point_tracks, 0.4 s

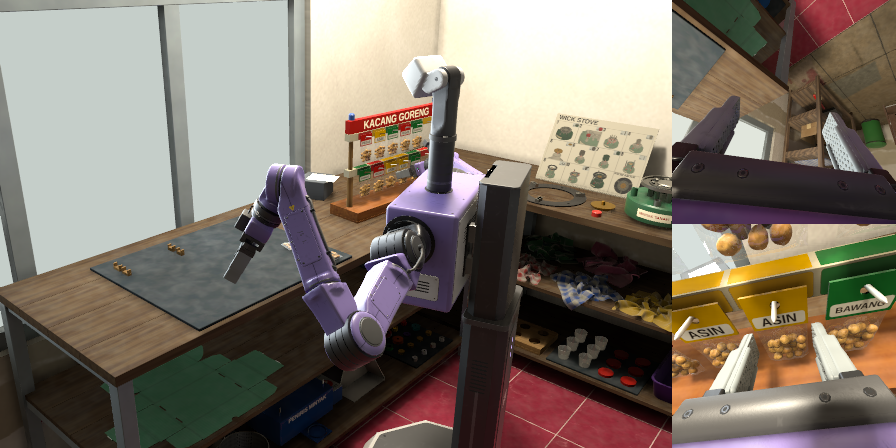R 266 -195 2493, -64 15 75, 71 -25 66, 61. L -206 85 1363, -51 79 35, -6 37 -93, 94. Base. Camera 1621, 1 -93 -37
0: (427.8, 165.6, 2.403)
1: (397.5, 174.4, 2.467)
2: (411.0, 170.1, 2.520)
10: (263.6, 218.6, 1.321)
11: (230.8, 275.8, 1.310)
12: (241.9, 252.5, 1.416)
base: (0.000, 0.000, 0.000)

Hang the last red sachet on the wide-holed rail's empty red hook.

0: (431.8, 165.6, 2.390)
1: (401.3, 174.5, 2.454)
2: (414.8, 170.2, 2.507)
